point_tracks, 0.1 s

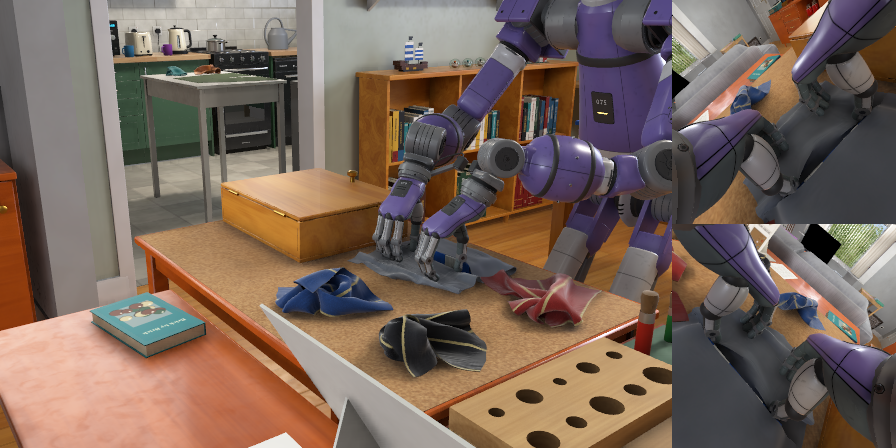R 135 51 1314, 6 94 33, -63 29 -72, 41, tips 15 18 124, 21 75 126, 4 73 126, -12 76 122. L 196 79 1222, 6 94 33, 95 -16 28, 41, tips 15 -18 125, 21 -76 125, 4 -74 125, -13 -76 122. Base. Camera 1239, -1 -95 -30
0: (402.4, 190.4, 1.274)
1: (412.5, 244.3, 1.335)
2: (395.1, 254.2, 1.292)
3: (0.015, 0.018, 0.124)
4: (0.021, 0.075, 0.126)
5: (0.004, 0.073, 0.126)
6: (-0.012, 0.076, 0.122)
10: (442.1, 204.0, 1.182)
11: (457.6, 263.6, 1.231)
12: (427.2, 269.5, 1.214)
13: (0.015, -0.018, 0.125)
14: (0.021, -0.076, 0.125)
15: (0.004, -0.074, 0.125)
16: (-0.013, -0.076, 0.122)
base: (0.000, 0.000, 0.000)

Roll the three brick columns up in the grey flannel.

0: (402.9, 191.2, 1.277)
1: (417.1, 242.5, 1.348)
2: (391.8, 257.1, 1.285)
3: (0.016, 0.000, 0.124)
4: (0.021, 0.090, 0.126)
5: (0.004, 0.092, 0.126)
6: (-0.012, 0.089, 0.122)
10: (443.3, 205.0, 1.184)
11: (465.4, 263.0, 1.236)
12: (422.4, 271.8, 1.212)
13: (0.015, -0.005, 0.125)
14: (0.021, -0.094, 0.125)
15: (0.005, -0.094, 0.125)
16: (-0.013, -0.089, 0.122)
